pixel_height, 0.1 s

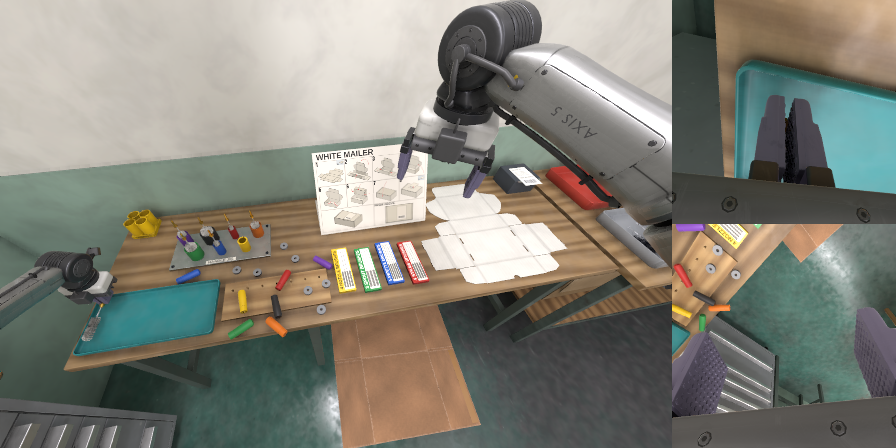R 161 250 313, 0 100 0, 91 0 -42, 94. L -687 691 305, -16 99 -1, 98 16 15, 4. Camera 741, 0 76 65, 100 0 0

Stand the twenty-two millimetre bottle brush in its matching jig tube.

R435175491 L113286075515508491496
